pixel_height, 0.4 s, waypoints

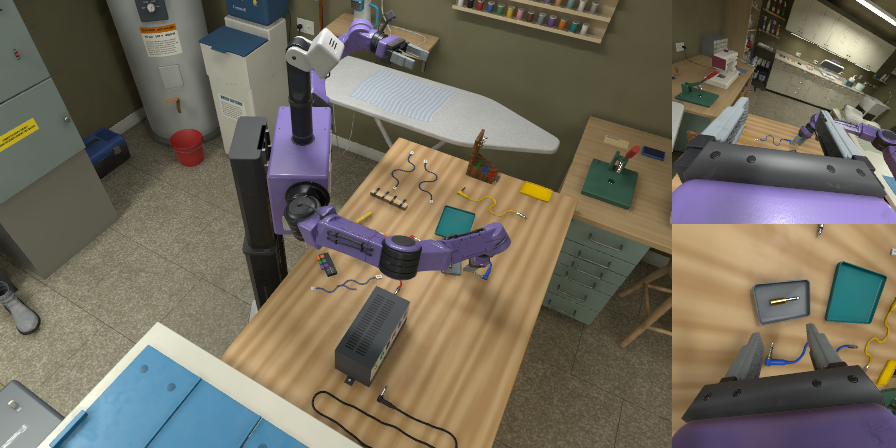R 423 1190 925, -7 92 39, 7 -38 92, 60. L 252 741 1348, 82 10 -56, -54 -19 -82, 94. Base. Camera 1267, 0 74 67, 100 0 0

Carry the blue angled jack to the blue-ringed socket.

R473258083521561521500 L417059525 B500500500
